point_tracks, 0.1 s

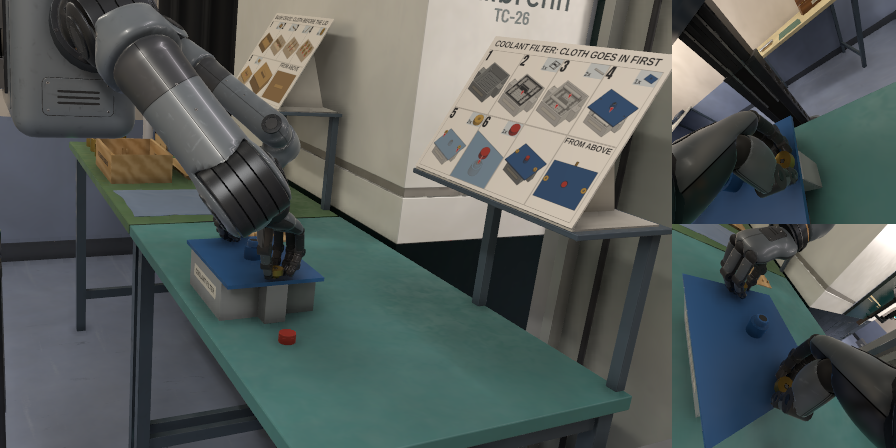R -118 84 1340, -11 96 27, 41 -20 89, 20, tips 17 29 123, 25 63 124, 6 67 125, -14 60 121. L -222 18 1539, -9 96 27, 72 -13 68, 20, tips 18 -28 123, 25 -64 124, 6 -65 124, -14 -60 121. Base. Camera 1366, 10 -96 -28
0: (278.1, 206.1, 1.307)
1: (267.1, 270.2, 1.322)
2: (277.5, 264.7, 1.357)
3: (0.017, 0.029, 0.123)
4: (0.025, 0.063, 0.124)
5: (0.006, 0.067, 0.125)
6: (-0.014, 0.060, 0.121)
10: (235.6, 177.2, 1.506)
11: (240.1, 230.0, 1.553)
12: (225.0, 232.4, 1.525)
13: (0.018, -0.028, 0.123)
14: (0.025, -0.064, 0.124)
15: (0.006, -0.065, 0.124)
16: (-0.014, -0.060, 0.121)
base: (0.000, 0.000, 0.000)

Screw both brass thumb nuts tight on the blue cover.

0: (279.4, 206.3, 1.308)
1: (268.7, 268.3, 1.333)
2: (279.6, 266.6, 1.348)
3: (0.021, 0.059, 0.111)
4: (0.024, 0.047, 0.118)
5: (0.006, 0.056, 0.121)
10: (235.9, 177.1, 1.503)
11: (238.7, 231.3, 1.539)
12: (226.9, 231.2, 1.532)
13: (0.021, -0.061, 0.109)
14: (0.023, -0.045, 0.118)
15: (0.006, -0.055, 0.120)
base: (0.000, 0.000, -0.001)
